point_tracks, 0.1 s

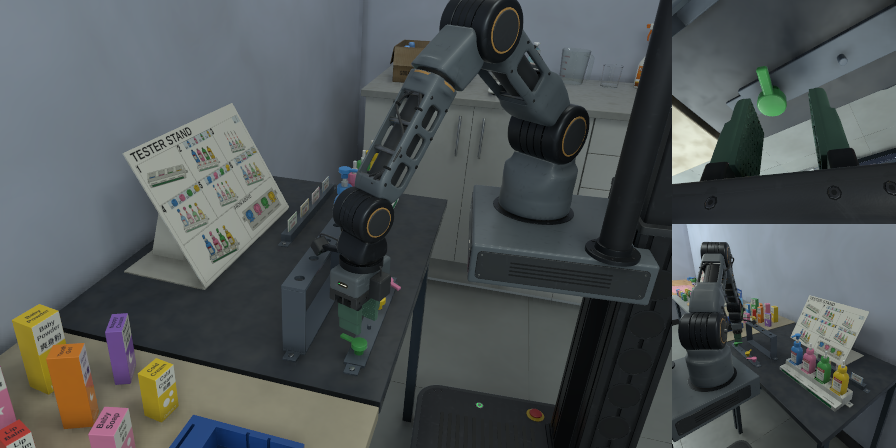R 38 154 932, -2 90 44, 60 -34 72, 38. Base. Camera 609, 2 -90 -44
0: (360.6, 252.7, 0.878)
1: (347.6, 324.2, 0.911)
2: (367.8, 307.9, 0.953)
base: (0.000, 0.000, 0.000)

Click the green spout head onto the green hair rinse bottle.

0: (361.8, 266.3, 0.869)
1: (348.1, 338.1, 0.901)
2: (368.6, 321.2, 0.942)
